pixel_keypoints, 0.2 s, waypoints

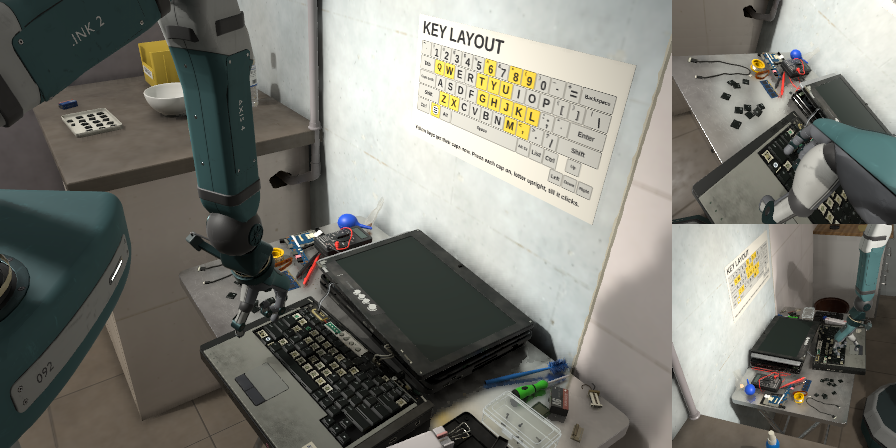R -132 169 929, -25 90 37, 62 -14 77, 43, tips 14 7 121, 15 88 122, 7 43 74. Base. Camera 695, 0 -86 -51

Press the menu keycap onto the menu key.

R433546526409653494431641503t500500500i500500500m500500500 B500500500
